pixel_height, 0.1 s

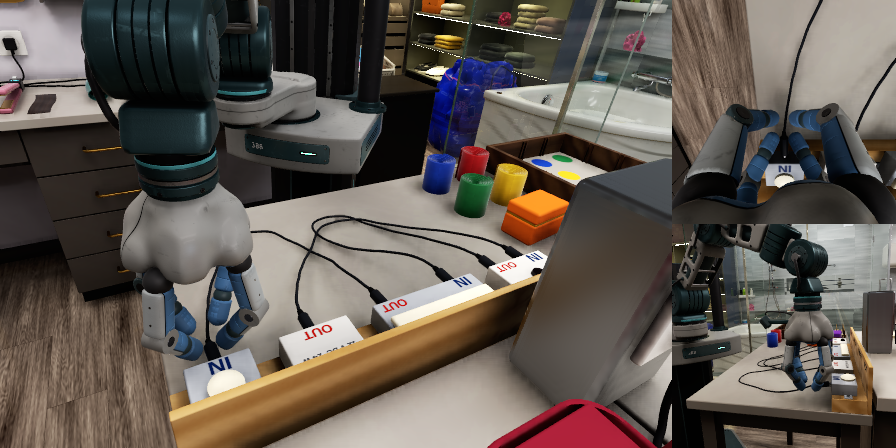R -116 311 295, 0 100 0, 95 0 -30, 26, tips 0 -22 158, 22 0 157, 0 23 157, -23 0 158. Base. Camera 360, 3 53 85, 100 -5 0

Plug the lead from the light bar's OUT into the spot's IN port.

R203325049500500500501t500499500i500500500r500500500 B500500500
